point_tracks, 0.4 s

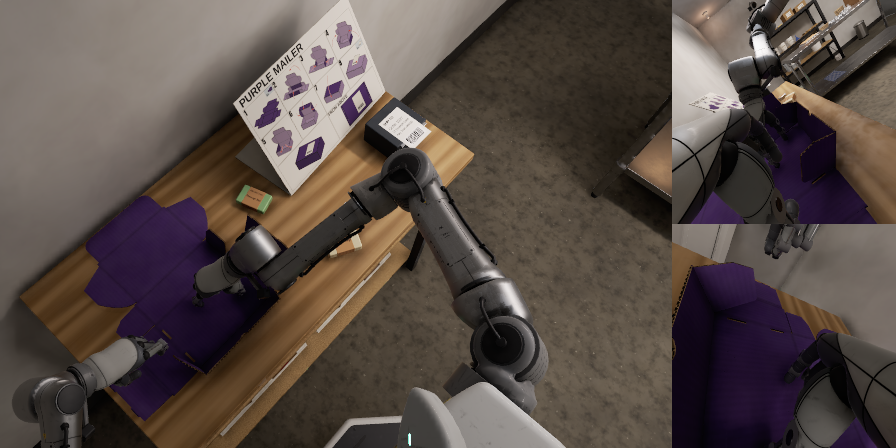R -271 174 1335, -3 43 90, -97 21 -14, 52, tips 11 3 133, 16 95 136, 7 47 77, -11 44 68. L -383 288 1186, 18 25 95, -71 70 -5, 30, tips 14 -19 122, 17 -83 124, 7 -47 80, -11 -43 72. Base. Camera 1303, 2 -43 -90
0: (210.1, 280.3, 1.227)
1: (233.8, 294.5, 1.340)
2: (203.1, 301.6, 1.330)
3: (0.011, 0.003, 0.133)
4: (0.016, 0.095, 0.136)
5: (0.007, 0.047, 0.077)
6: (-0.011, 0.044, 0.068)
10: (118.2, 361.4, 1.072)
11: (140.8, 371.1, 1.185)
12: (158.3, 353.7, 1.187)
13: (0.014, -0.019, 0.122)
14: (0.017, -0.083, 0.124)
15: (0.007, -0.047, 0.080)
16: (-0.011, -0.043, 0.072)
base: (0.000, 0.000, 0.000)

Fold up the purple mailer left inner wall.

0: (212.0, 282.2, 1.243)
1: (235.1, 296.3, 1.355)
2: (206.3, 303.0, 1.347)
3: (0.011, 0.007, 0.134)
4: (0.016, 0.094, 0.136)
5: (0.007, 0.047, 0.078)
6: (-0.011, 0.044, 0.069)
10: (88.7, 388.4, 1.100)
11: (114.9, 393.8, 1.214)
12: (130.5, 375.4, 1.216)
13: (0.015, -0.020, 0.122)
14: (0.016, -0.083, 0.123)
15: (0.006, -0.047, 0.080)
